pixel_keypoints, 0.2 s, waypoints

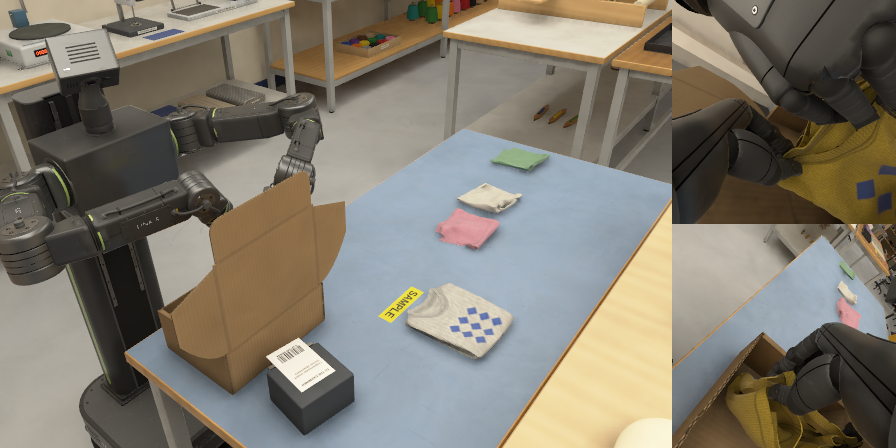R -209 58 1253, -2 87 48, 65 -36 67, 1, tips 12 31 103, 21 42 106, 3 46 105, -11 39 102, -23 40 92. L -137 97 1186, 11 92 38, 64 -36 67, 1, tips 14 -30 105, 18 -43 106, 6 -43 107, -11 -38 102, -23 -39 92. Base. Camera 882, -4 -84 -55

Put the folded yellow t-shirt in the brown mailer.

R391484498390562497395558494t503522490i496487494m501493497r500500500l500501500 L417509500427589496422593499t502472487i498516493m498511494r500500500l500499500 B500500500
